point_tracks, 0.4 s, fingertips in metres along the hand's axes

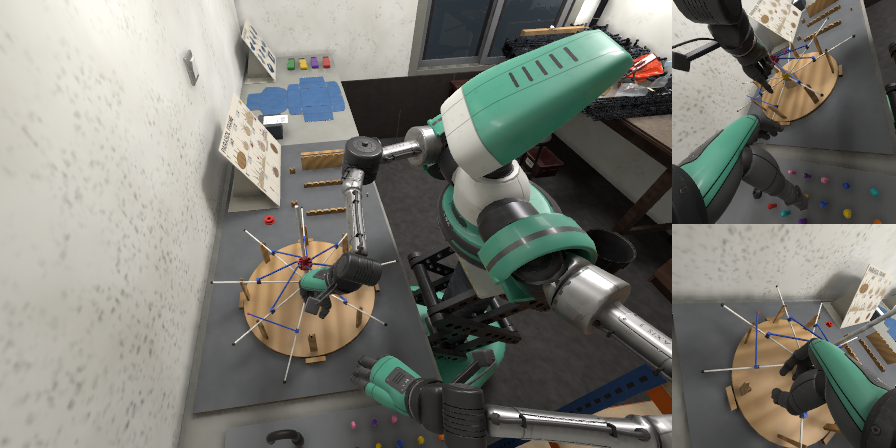R -46 198 733, -1 79 61, -74 -42 53, 11, tips 15 28 124, 15 65 125, 7 44 74, -10 40 66, -22 39 59. L 104 313 595, 2 69 72, 68 52 -52, 96, tips 15 12 123, 21 -106 124, 4 -106 125, -12 -107 122, -28 -104 102. Base. Camera 826, -2 -69 -73
0: (313.1, 272.4, 0.659)
1: (319.8, 311.9, 0.724)
2: (310.4, 304.4, 0.741)
3 thumb: (0.015, 0.028, 0.124)
4 index: (0.015, 0.065, 0.125)
5 middle: (0.007, 0.044, 0.074)
6 ring: (-0.010, 0.040, 0.066)
7 little: (-0.022, 0.039, 0.059)
10: (397.6, 365.8, 0.508)
11: (414.7, 414.3, 0.565)
12: (367.4, 365.5, 0.625)
13 thumb: (0.015, 0.012, 0.123)
14 index: (0.021, -0.106, 0.124)
15 middle: (0.004, -0.106, 0.125)
16 ring: (-0.012, -0.107, 0.122)
17 little: (-0.028, -0.104, 0.102)
base: (0.000, 0.000, 0.000)

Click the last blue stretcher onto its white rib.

0: (330.7, 221.9, 0.699)
1: (327.4, 268.9, 0.747)
2: (315.7, 261.1, 0.765)
3 thumb: (0.014, 0.024, 0.124)
4 index: (0.015, 0.070, 0.125)
5 middle: (0.007, 0.043, 0.074)
7 little: (-0.021, 0.039, 0.059)
10: (397.7, 365.1, 0.509)
11: (414.8, 413.8, 0.565)
12: (367.5, 365.0, 0.626)
